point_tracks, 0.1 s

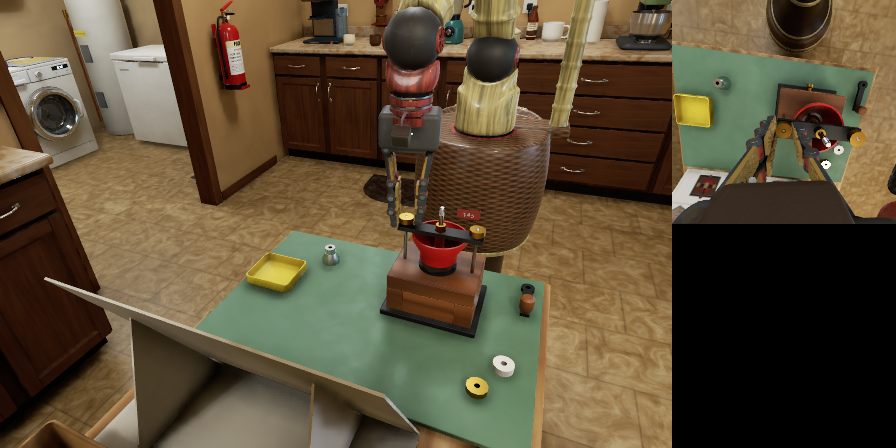R 123 -21 743, 5 86 51, 96 9 -25, 24. Camera 1399, -5 -86 -51
0: (408.5, 145.2, 0.681)
1: (393.3, 210.0, 0.749)
2: (418.9, 212.2, 0.738)

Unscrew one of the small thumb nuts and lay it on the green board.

0: (408.5, 145.0, 0.682)
1: (394.6, 210.6, 0.746)
2: (417.1, 211.4, 0.740)
